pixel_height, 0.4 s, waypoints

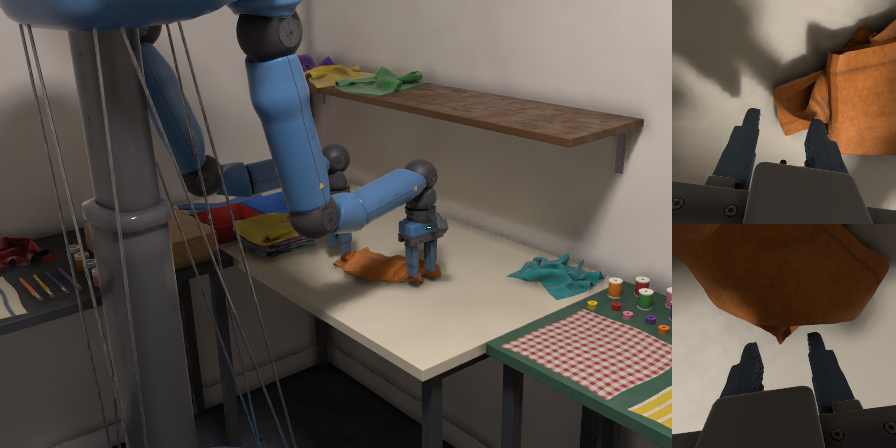R 163 720 1642, 0 100 0, 82 0 58, 41. L -27 716 1802, 0 100 -1, 61 -1 -79, 42. Base. Camera 766, -2 34 94, 100 5 0

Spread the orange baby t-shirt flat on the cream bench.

R419270036500500500494 L339259017500464500494 B500500500
